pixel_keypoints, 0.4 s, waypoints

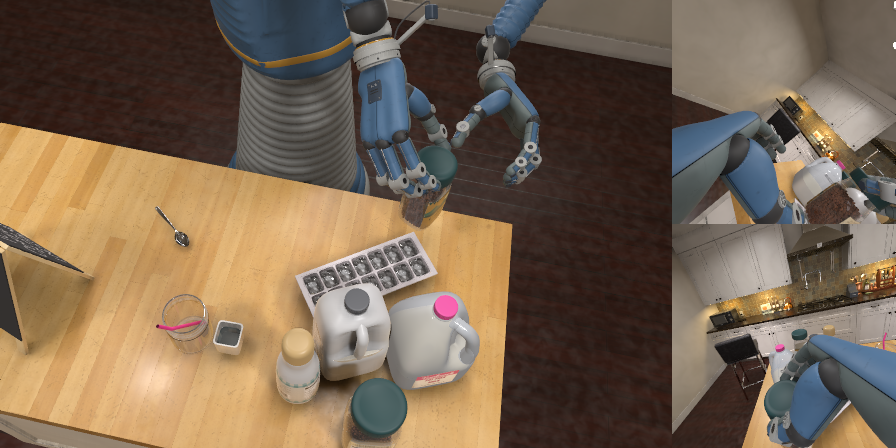R 192 -118 1195, 61 61 51, -36 78 -51, 75, tips 27 24 198, 36 124 200, 7 126 199, -22 118 194. L 336 -156 1368, -59 75 -28, -80 -53 27, 112, tips 27 -6 198, 37 -144 200, 7 -144 200, -22 -145 194. Camera 1246, 5 -51 -86

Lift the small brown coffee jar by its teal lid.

R597341532632374530627419537t503532495i500480497m501487497r500500500 L675339500622372501675418499t500500500i500500501m500501500r500499500
